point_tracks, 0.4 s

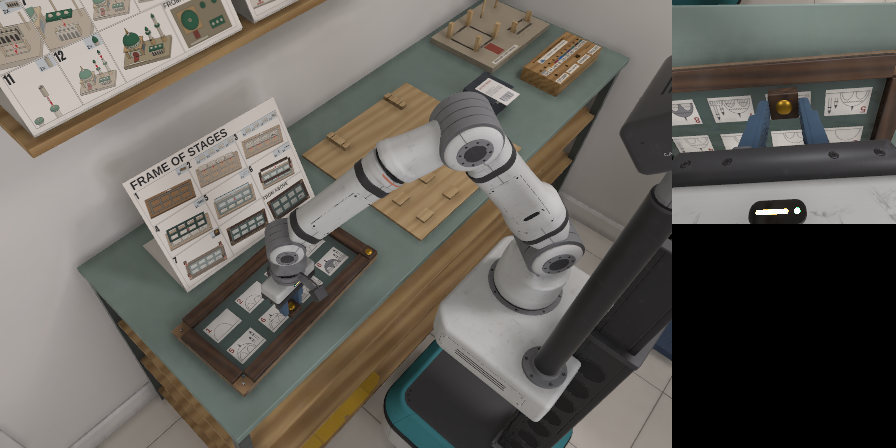R -97 170 1172, -2 62 79, -62 61 -49, 31. Base. Camera 1129, 2 -62 -78
0: (286.9, 272.0, 1.078)
1: (297.3, 294.7, 1.185)
2: (281.4, 310.9, 1.160)
base: (0.000, 0.000, 0.000)

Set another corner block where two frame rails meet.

0: (245.6, 321.1, 1.018)
1: (258.5, 342.9, 1.122)
2: (244.9, 356.6, 1.102)
